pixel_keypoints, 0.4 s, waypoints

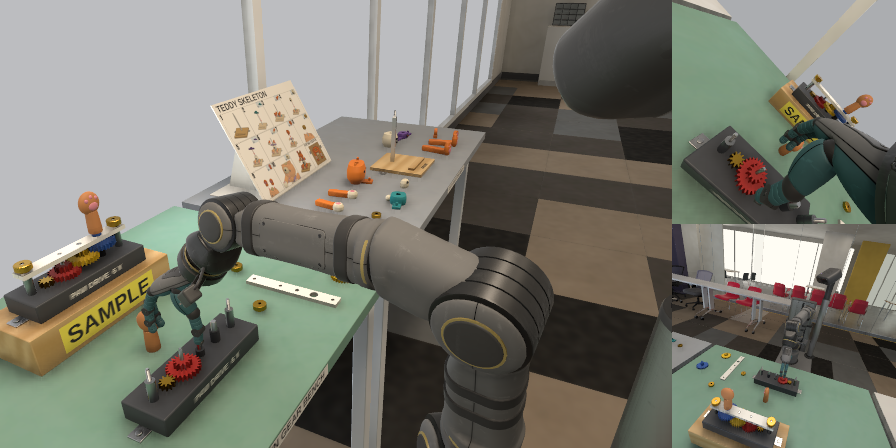R -227 151 688, -1 90 43, -91 -19 38, 63, tips 13 1 104, 20 78 106, 5 77 105. Base. Camera 548, 0 -90 -44

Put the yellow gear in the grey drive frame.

R361526521386646533340611529t500498500i500502499m500502500
